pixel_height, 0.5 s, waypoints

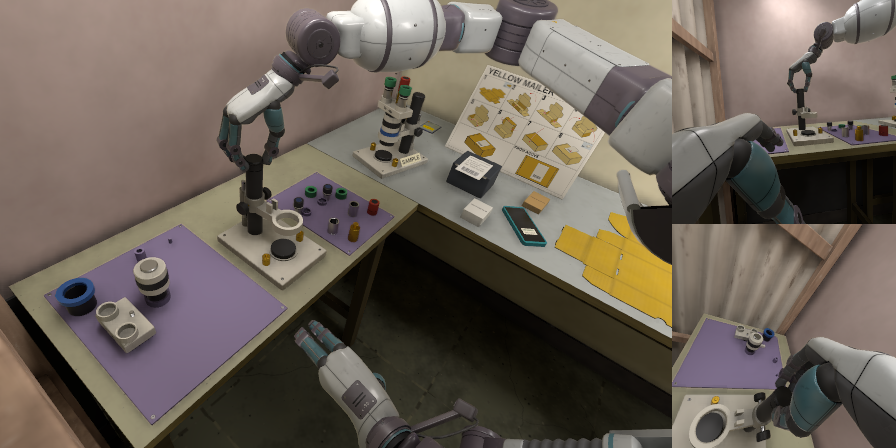R -113 422 665, 1 100 -1, -92 0 -39, 27, tips 22 33 153, 35 81 155, 9 81 154. L 87 605 341, -5 73 68, 78 46 -43, 119, tips 21 14 152, 30 -130 154, 6 -130 154. Base. Camera 636, 8 65 75, 99 -13 0

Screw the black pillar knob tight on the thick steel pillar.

R253157214501581499485t501518495i498489497m499491497 L340358031500500500500t500500500i500500500m500500500 B500500500
